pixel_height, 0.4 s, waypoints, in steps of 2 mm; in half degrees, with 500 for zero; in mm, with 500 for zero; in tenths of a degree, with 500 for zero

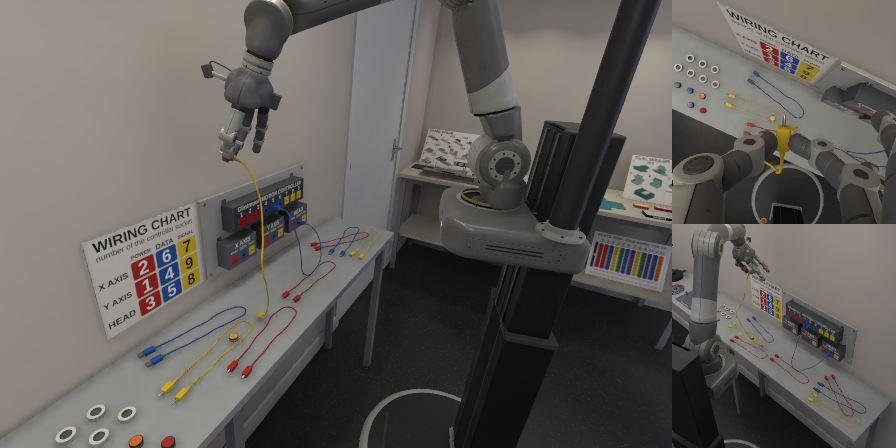R -221 186 789, -34 94 5, 10 -2 99, 10, tips 0 -19 176, 30 95 176, 0 15 178, -30 94 176. Base. Camera 1523, 2 41 91, 100 -6 0

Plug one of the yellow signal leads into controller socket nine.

R248179617534532502490t500507498i500500500m500489496r500501500 B500500500
